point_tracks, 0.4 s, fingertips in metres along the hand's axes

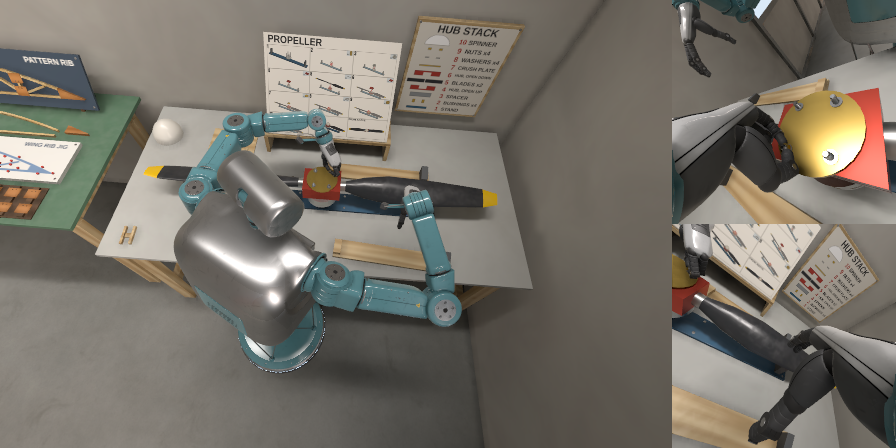R 229 -50 1067, -4 47 88, 31 -83 46, 96, tips 15 -22 118, 21 115 118, 4 117 120. L -19 -209 1282, -3 47 88, -66 -67 34, 2, tips 18 -34 106, 19 -56 108, 7 -45 62. Base. Camera 1199, 4 -47 -88
0: (412.1, 187.9, 0.961)
1: (399.2, 222.3, 1.040)
2: (406.5, 194.5, 1.094)
3 thumb: (0.015, -0.022, 0.118)
4 index: (0.021, 0.115, 0.118)
5 middle: (0.004, 0.117, 0.120)
10: (330.9, 151.5, 1.176)
11: (328.5, 169.7, 1.286)
12: (332.0, 173.1, 1.278)
13 thumb: (0.018, -0.034, 0.106)
14 index: (0.019, -0.056, 0.108)
15 middle: (0.007, -0.045, 0.062)
base: (0.000, 0.000, 0.000)

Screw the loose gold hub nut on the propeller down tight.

0: (412.3, 188.0, 0.961)
1: (399.3, 222.5, 1.040)
2: (406.7, 194.6, 1.094)
3 thumb: (0.015, -0.023, 0.118)
10: (331.1, 151.8, 1.176)
11: (327.9, 169.7, 1.286)
12: (332.6, 173.5, 1.278)
13 thumb: (0.018, -0.030, 0.107)
14 index: (0.019, -0.059, 0.108)
